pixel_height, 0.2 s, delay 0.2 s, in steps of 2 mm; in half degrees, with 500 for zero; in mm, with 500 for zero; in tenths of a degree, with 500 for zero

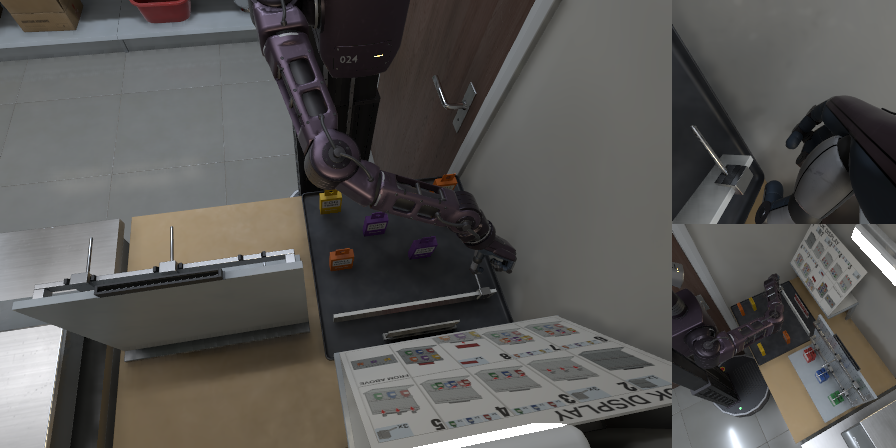R 367 779 292, 8 87 -49, 99 0 17, 21, tips 14 16 91, 14 63 92, 5 36 62, -8 33 56, -18 33 50. Base. Camera 1768, 3 89 46, 100 -4 0

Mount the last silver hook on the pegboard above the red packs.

R486276484499500500501t500500500i500499500m500500500r500501500l500500499 B500500500
